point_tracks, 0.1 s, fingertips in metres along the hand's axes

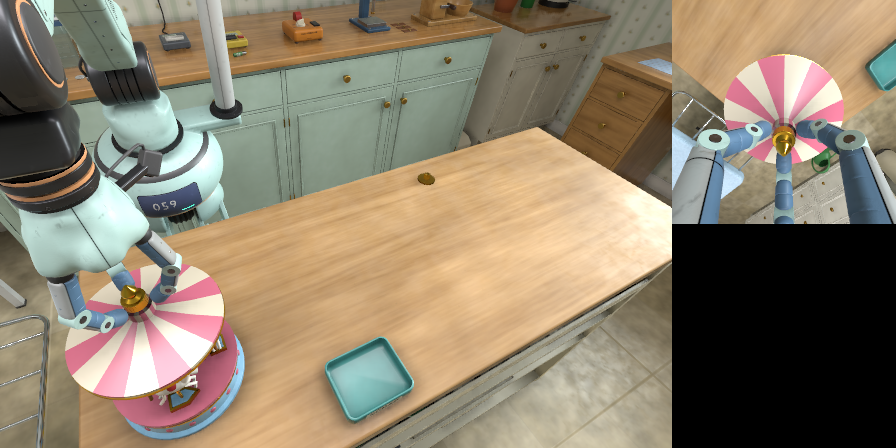R -220 77 382, -3 70 71, 68 54 -50, 32, tips 0 -24 147, 21 12 147, -20 12 146. Base. Camera 548, 3 -70 -71
0: (77.3, 214.8, 0.296)
1: (122.4, 279.6, 0.395)
2: (141.0, 310.3, 0.369)
3 thumb: (0.000, -0.024, 0.147)
4 index: (0.021, 0.012, 0.147)
5 middle: (-0.020, 0.012, 0.146)
base: (0.000, 0.000, 0.000)

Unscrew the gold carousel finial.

0: (77.7, 215.0, 0.296)
1: (134.4, 275.7, 0.399)
2: (128.5, 315.2, 0.365)
3 thumb: (0.000, -0.023, 0.147)
